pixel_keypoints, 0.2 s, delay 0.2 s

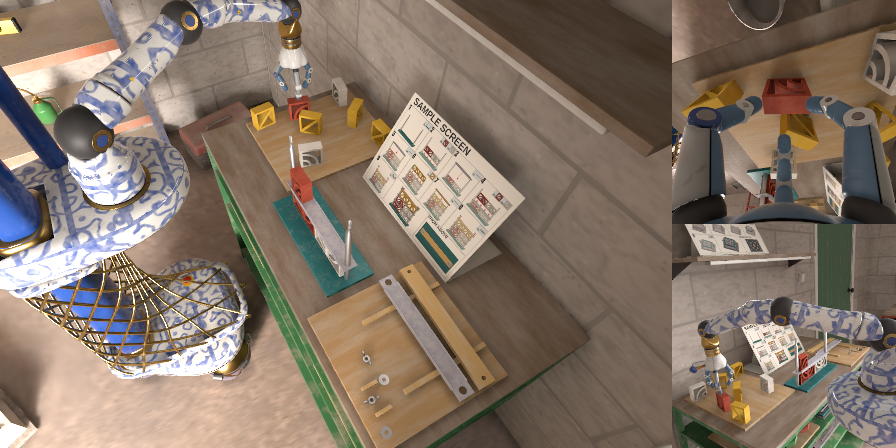R -130 -440 1385, 1 63 77, 96 21 -19, 57, tips 0 -36 147, 31 18 146, -31 18 147. Base. Camera 992, 0 -58 -81

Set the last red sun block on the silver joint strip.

R456249503447297504472303503t500500500i500500500m500500500 B500500500
